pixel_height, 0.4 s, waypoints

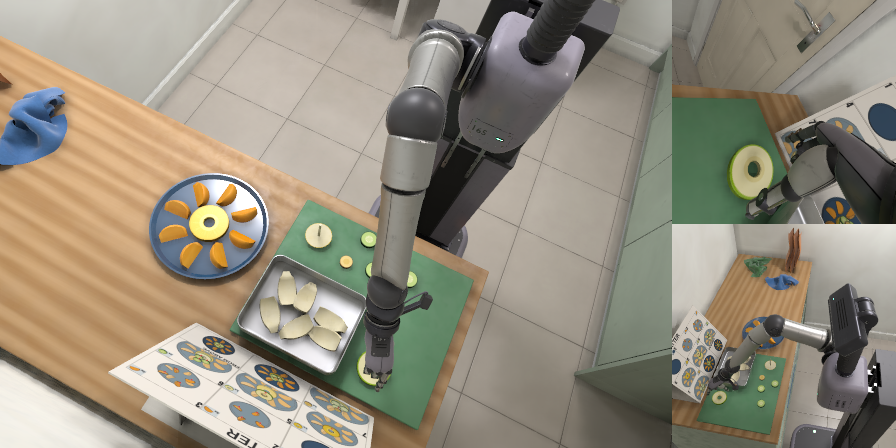R 174 945 140, 0 100 -1, -3 -1 -100, 59, tips 12 -9 104, 13 87 104, 5 37 62, -8 34 56. Base. Camera 1016, 9 90 42, 100 -10 0

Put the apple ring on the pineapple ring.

R373366023499500500499t500500500i500500500m500500500r500500499 B500500500
